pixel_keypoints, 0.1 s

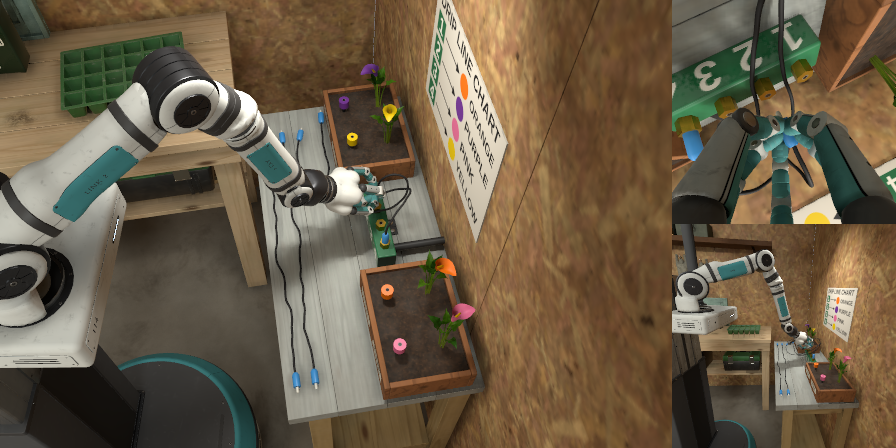R 84 -67 1494, 68 3 73, 55 -69 -48, 14, tips 0 -11 145, 9 -2 144, 13 11 146, -14 11 146, -9 -2 144. Base. Camera 1342, -2 -54 -84

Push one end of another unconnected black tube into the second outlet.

R500454505533463503538454507t500504498i494501497m491496495r509495495l505500498 B500500500
